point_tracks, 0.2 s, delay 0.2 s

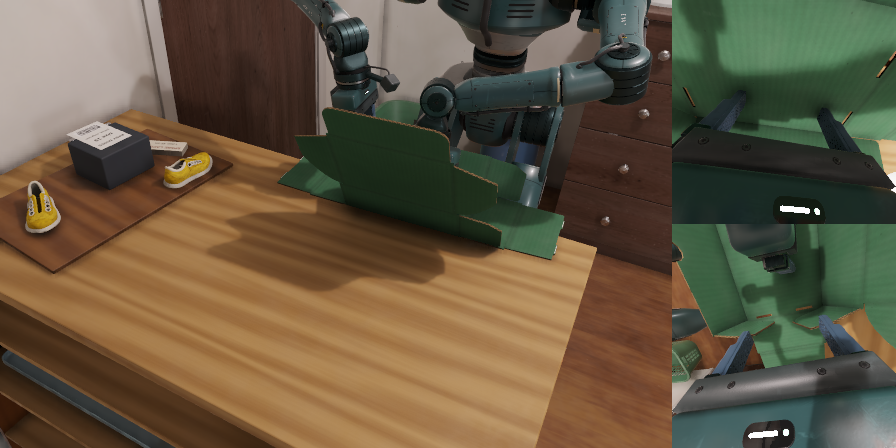R 51 -160 1147, 14 83 53, -42 54 -73, 92. L 162 -42 1130, -10 88 46, 86 31 -41, 101. Base. Camera 653, 1 -80 -59
0: (352.9, 84.0, 1.083)
1: (371.1, 130.3, 1.188)
2: (349.2, 155.0, 1.106)
10: (428.8, 143.4, 1.075)
11: (447.0, 210.8, 1.106)
12: (390.2, 192.5, 1.155)
base: (0.000, 0.000, 0.000)

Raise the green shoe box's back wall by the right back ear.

0: (350.2, 98.3, 1.093)
1: (364.7, 147.3, 1.183)
2: (350.8, 163.4, 1.131)
10: (428.8, 148.8, 1.080)
11: (446.9, 215.3, 1.113)
12: (390.2, 196.8, 1.161)
